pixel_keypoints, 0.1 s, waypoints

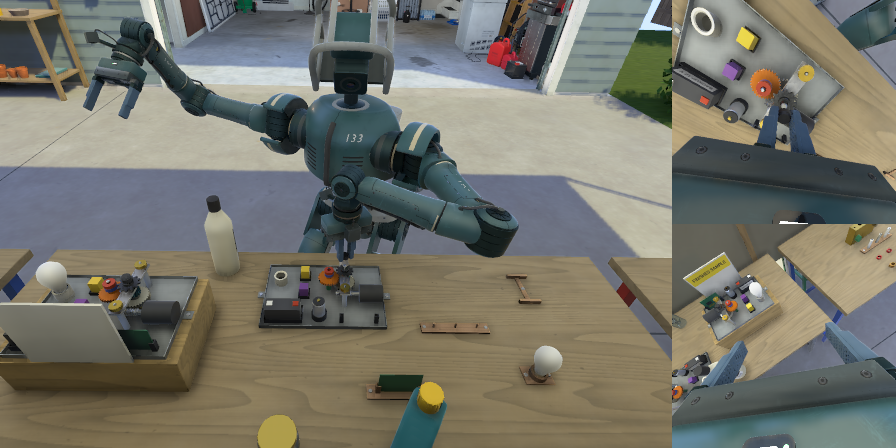R -561 -281 893, -31 94 -11, -91 -26 31, 110. L 23 76 906, -2 79 61, 92 -22 31, 17. Base. Camera 743, 2 -79 -61

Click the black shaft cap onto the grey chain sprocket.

R289263500 L510490504514545503503550505 B500500500
